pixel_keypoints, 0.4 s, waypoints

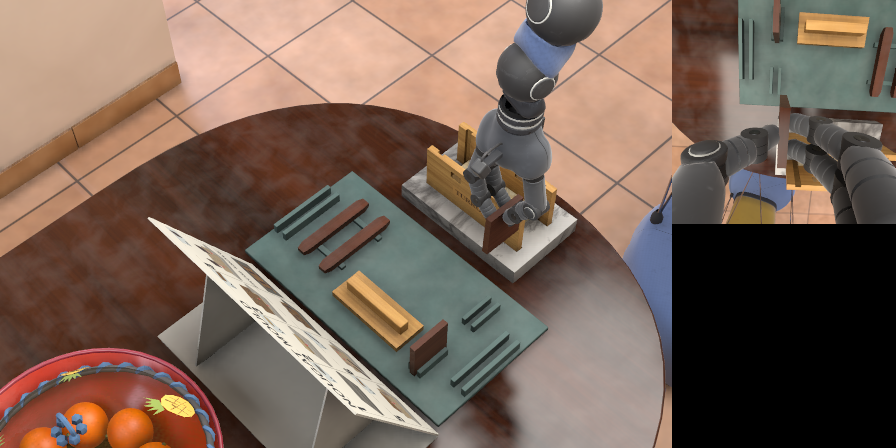R 239 -23 1593, 1 63 78, -67 -57 47, 4, tips 0 -14 176, 15 12 178, -15 12 178. Camera 1469, -5 -61 -79

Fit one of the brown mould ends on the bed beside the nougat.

R714305542701400539692390537t500521490i500484493m500484493
